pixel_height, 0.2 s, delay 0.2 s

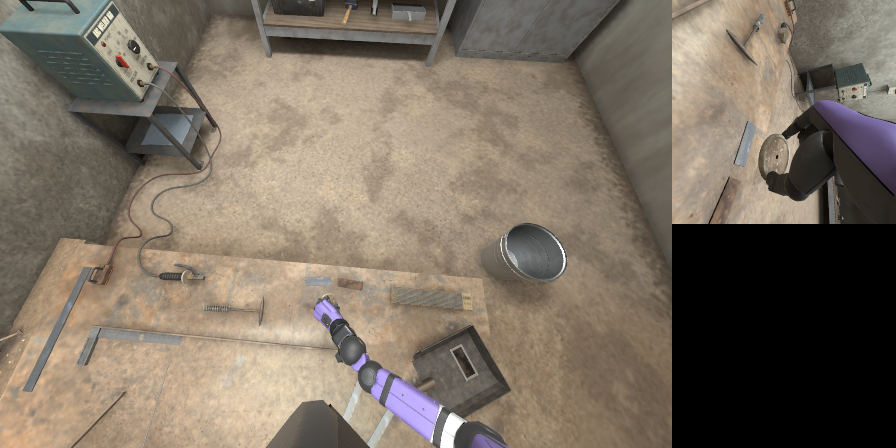R -32 907 26, 15 85 50, -93 -5 37, 26, tips 12 16 122, 17 82 123, 7 32 70, -8 29 64, -17 31 56. Base. Camera 1081, 0 93 36, 100 0 0

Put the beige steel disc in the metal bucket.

R327303174500500500485t504531490i502471497m500500500r500500499l501499502 B402427413
